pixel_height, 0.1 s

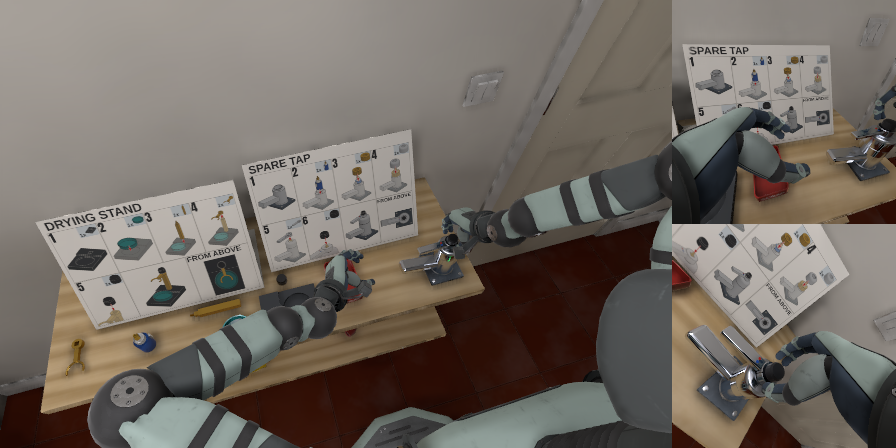R 256 759 471, -2 100 0, -29 -1 96, 35, tips 12 15 104, 20 63 105, 6 64 105, -8 34 55. L 41 734 377, 70 65 30, 40 -1 -91, 50, tips 13 -8 105, 20 -71 105, 5 -71 105, -8 -34 55. Base. Camera 909, -2 83 56, 100 3 0

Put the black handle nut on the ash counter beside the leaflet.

R452237150499549500501t500500500i500501500m500499500r500500500 L363269175500500500501t500500500i500500500m500500500r500501501 B500500500
